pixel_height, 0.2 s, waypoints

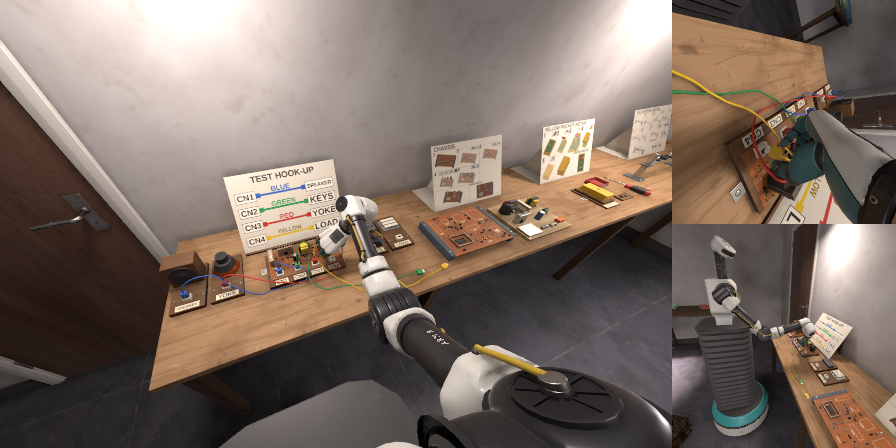R -21 628 525, -20 89 41, -73 14 -67, 12, tips 15 28 124, 15 66 126, 7 43 74, -10 40 66, -21 39 60. Base. Head -20 42. Camera 694, 0 68 73, 100 0 0

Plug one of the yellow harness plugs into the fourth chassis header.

R328251063485492501501t500500500i500500500m500500500r500500500l500500500 B500500500
